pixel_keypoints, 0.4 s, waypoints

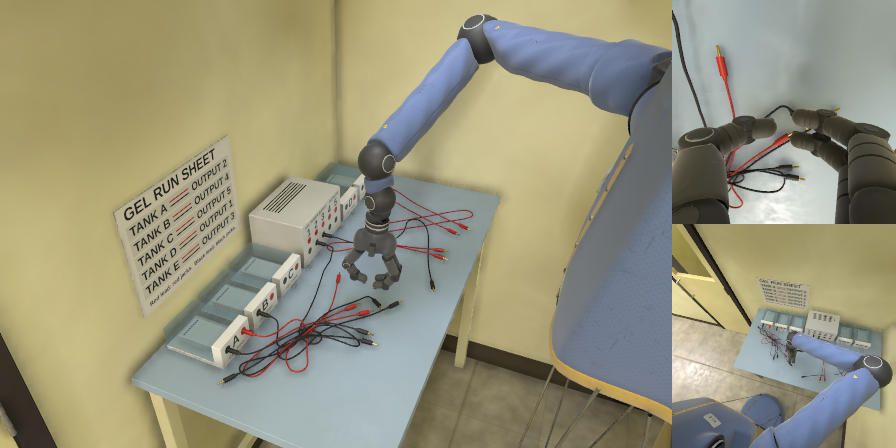R 93 158 1479, -5 83 55, 97 18 -18, 17, tips 0 -20 159, 15 19 160, -15 19 160. Base. Camera 1016, -2 -83 -55

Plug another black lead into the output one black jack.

R537537506526594497542589511t500500500i500500500m500500500
